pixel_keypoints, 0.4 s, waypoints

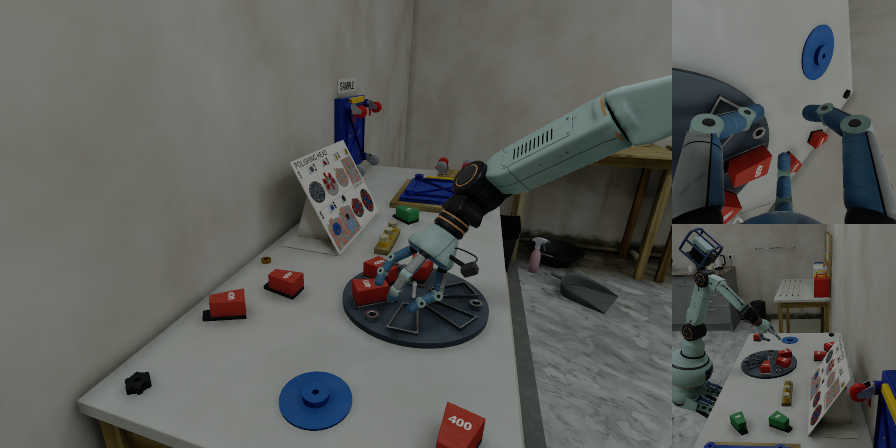R 116 134 727, -59 81 6, -81 -58 -11, 67, tips 0 -34 146, 28 16 146, -51 29 147. Base. Camera 499, 0 -93 -36

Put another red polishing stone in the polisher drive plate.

R634575320620694312579665288t500499500i500500500m500500500 B500500500
